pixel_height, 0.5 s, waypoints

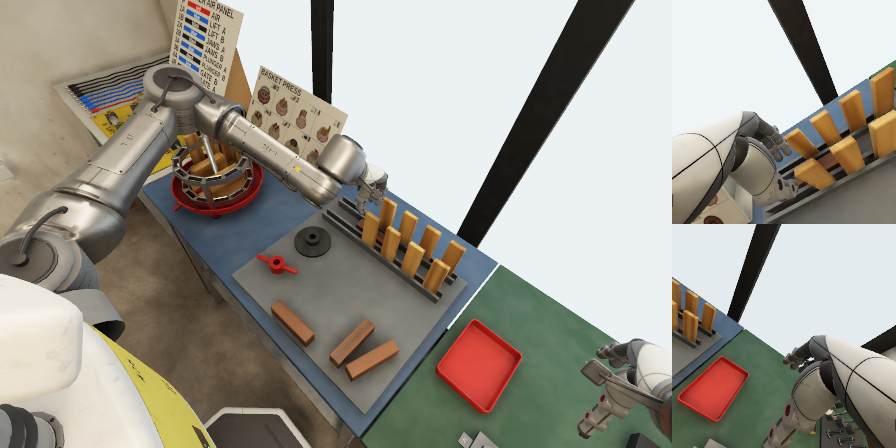R 378 478 110, 0 100 0, 71 0 70, 104, tips 9 -10 133, 25 112 135, 7 113 135, -11 113 131. L 104 601 567, -1 100 1, -64 0 -77, 35, tips 14 -25 134, 26 -76 136, 7 -76 135, -11 -43 72. Base. Camera 782, 3 77 64, 100 -3 0

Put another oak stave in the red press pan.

R596387305 L375206179500506499499t500500500i500500500m500500500r500500500
